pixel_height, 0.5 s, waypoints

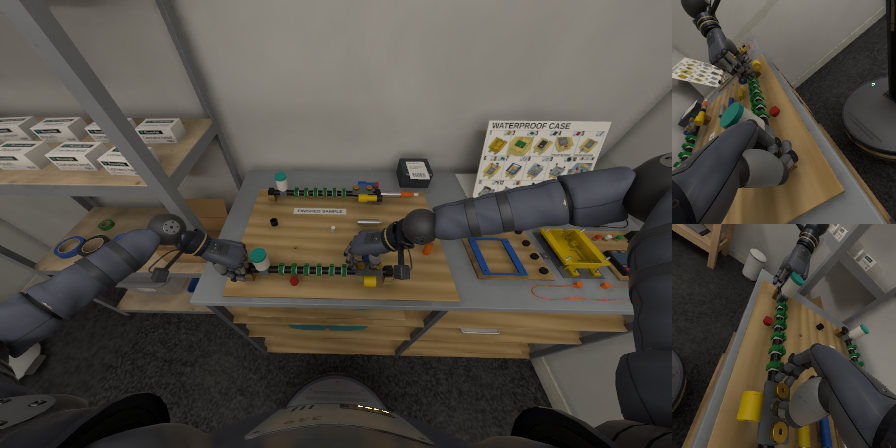R 70 548 310, 0 100 0, -95 0 32, 23, tips 16 28 125, 24 66 125, 6 66 125, -10 42 59, -21 40 54. L -276 590 305, 2 100 2, -100 2 3, 0, tips 35 -65 102, 20 -42 64, 6 -40 64, -10 -37 59, -22 -37 55. Base. Head 2 50. Camera 632, 0 77 64, 100 0 0

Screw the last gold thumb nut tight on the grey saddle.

R360264083500439500501t500500500i500499500m500499499r500500503l501499504 L240276031498500502500t500499500i500500500m500499503r500500500l501500500 B500500500 E501500
